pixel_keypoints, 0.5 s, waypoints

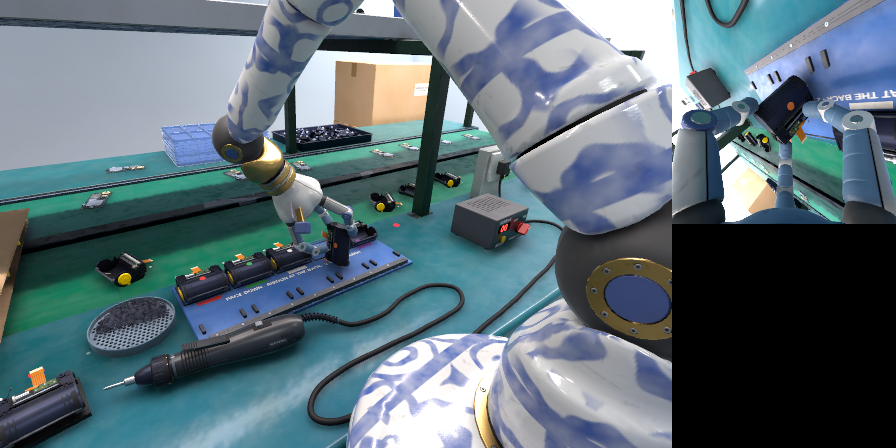R -6 18 684, 55 57 61, -81 17 57, 60, tips 0 -41 146, 28 16 145, -34 22 146. Base. Camera 399, 3 -90 -44

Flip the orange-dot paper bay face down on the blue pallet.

R474419551508498548479498523t500506499i500500500m505492498 B500500500
